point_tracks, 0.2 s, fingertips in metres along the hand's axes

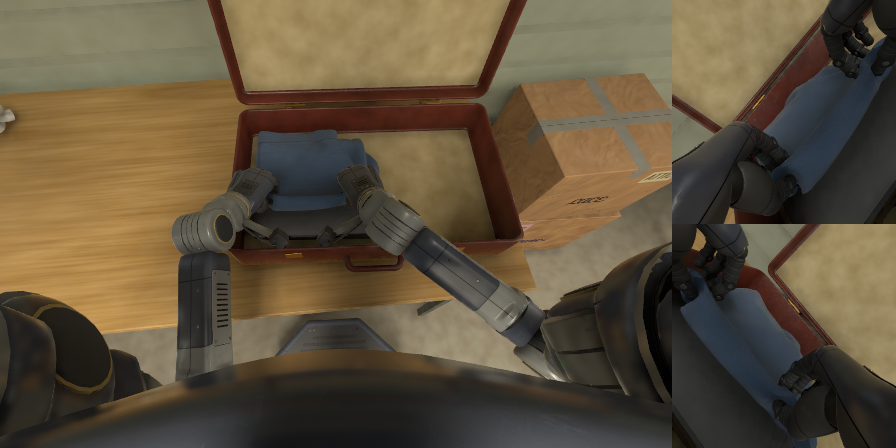R 31 -59 691, -1 17 98, -37 -91 16, 3, tips 16 44 122, 21 62 125, 4 62 124, -13 58 122, -28 59 109. L -147 -54 687, -1 17 99, -31 94 -17, 3, tips 17 -44 122, 21 -63 126, 4 -61 125, -13 -57 121, -28 -58 109. Base. Head -3 66. Camera 1494, 0 -41 -91
0: (352.3, 179.3, 0.572)
1: (351.0, 201.0, 0.689)
2: (347.0, 191.5, 0.692)
3 thumb: (0.016, 0.044, 0.122)
4 index: (0.021, 0.062, 0.125)
5 middle: (0.004, 0.062, 0.124)
6 ring: (-0.013, 0.058, 0.122)
7 little: (-0.028, 0.059, 0.109)
10: (254.6, 182.1, 0.569)
11: (266.2, 203.4, 0.685)
12: (269.8, 193.7, 0.689)
13 thumb: (0.017, -0.044, 0.122)
14 index: (0.021, -0.063, 0.126)
15 middle: (0.004, -0.061, 0.125)
16 ring: (-0.013, -0.057, 0.121)
17 little: (-0.028, -0.058, 0.109)
base: (0.000, 0.000, 0.000)
head: (-0.050, 1.151)

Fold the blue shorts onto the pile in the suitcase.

0: (352.8, 185.2, 0.575)
1: (351.2, 205.3, 0.692)
2: (347.8, 197.1, 0.695)
3 thumb: (0.018, 0.063, 0.112)
4 index: (0.020, 0.046, 0.120)
5 middle: (0.004, 0.056, 0.122)
6 ring: (-0.013, 0.057, 0.121)
7 little: (-0.027, 0.060, 0.109)
10: (255.2, 188.3, 0.572)
11: (266.8, 207.8, 0.689)
12: (269.9, 199.4, 0.692)
13 thumb: (0.018, -0.063, 0.112)
14 index: (0.020, -0.045, 0.119)
15 middle: (0.004, -0.055, 0.122)
16 ring: (-0.013, -0.057, 0.122)
